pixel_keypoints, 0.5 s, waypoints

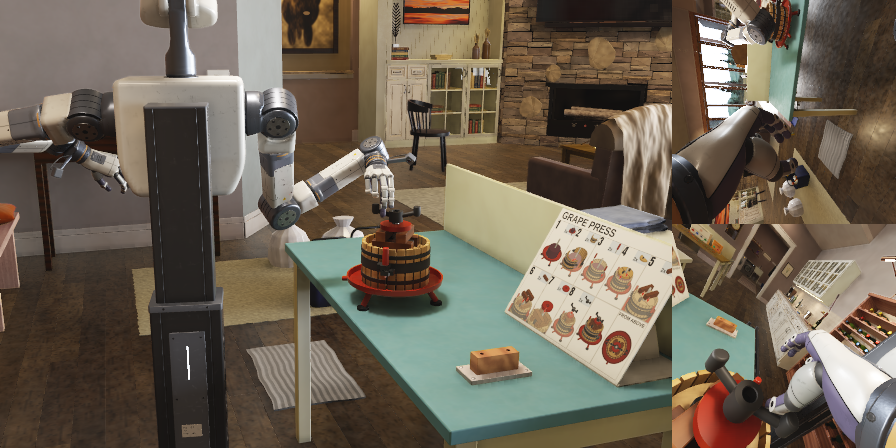R 133 -43 1903, 1 97 -23, 4 -23 -97, 79, tips 13 -1 124, 24 93 126, 6 94 126, -10 40 66, -21 40 59. L -663 -109 2135, 10 59 80, -99 -2 13, 32, tips 15 -23 125, 23 -70 125, 7 -71 126, -10 -40 66, -22 -39 60. Base. Camera 714, 0 -97 -25

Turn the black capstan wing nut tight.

R546410507545481509550466505t503498499i500500500m500500500r500500499l500500500 L266405500274445500288445500t499500500i500500500m500501500r500500500l500500500 B500500500
